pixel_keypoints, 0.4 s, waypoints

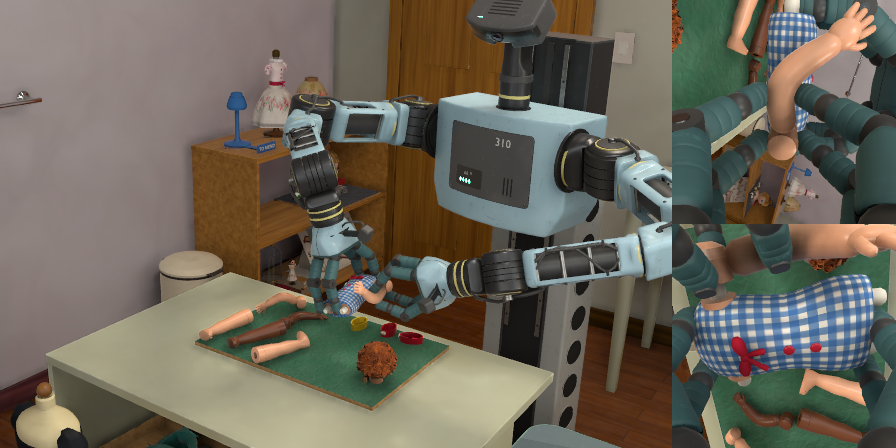R 22 118 1478, 27 92 29, -64 40 -66, 95, tips 19 -58 131, 19 54 131, -19 57 131, -19 -53 131. L 81 114 1453, -84 17 52, -35 -89 -28, 12, tips 18 13 130, 19 -15 131, -19 -17 131, -19 15 131. Base. Camera 733, 2 -95 -32

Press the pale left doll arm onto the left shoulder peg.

R497505498533581494497619501t499536500i502446492m502443492r502550492 L603584505539590506542605503t501476487i499542470m499543469r499459471 B500500500
